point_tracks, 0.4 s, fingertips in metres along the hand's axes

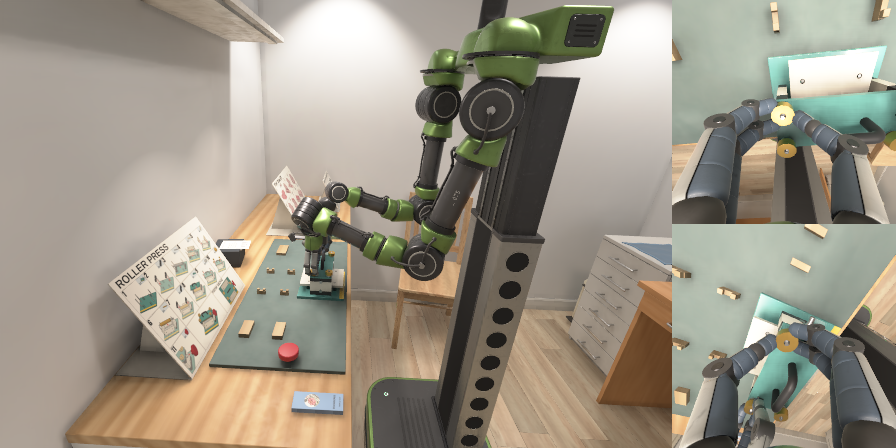R -71 102 1212, -4 93 37, 90 -13 42, 13, tips 0 -15 144, 12 14 145, -12 16 146. L -72 153 1083, -3 93 37, 23 -35 91, 13, tips 0 17 143, 12 -16 147, -12 -10 145. Base. Camera 1510, 3 -93 -37
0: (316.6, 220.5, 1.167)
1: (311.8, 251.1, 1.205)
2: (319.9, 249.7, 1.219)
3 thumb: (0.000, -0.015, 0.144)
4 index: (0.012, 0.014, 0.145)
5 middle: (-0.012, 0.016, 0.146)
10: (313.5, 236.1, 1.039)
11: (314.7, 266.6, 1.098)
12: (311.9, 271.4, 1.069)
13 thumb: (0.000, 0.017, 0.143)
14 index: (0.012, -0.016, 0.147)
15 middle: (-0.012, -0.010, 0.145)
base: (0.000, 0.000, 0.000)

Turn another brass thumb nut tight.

0: (316.9, 219.9, 1.165)
1: (311.7, 250.8, 1.202)
2: (320.7, 249.2, 1.216)
3 thumb: (0.000, -0.017, 0.144)
4 index: (0.012, 0.016, 0.146)
5 middle: (-0.012, 0.019, 0.147)
10: (312.8, 235.3, 1.038)
11: (314.1, 265.6, 1.099)
12: (310.8, 270.8, 1.067)
13 thumb: (0.000, 0.019, 0.144)
14 index: (0.012, -0.018, 0.147)
15 middle: (-0.012, -0.013, 0.145)
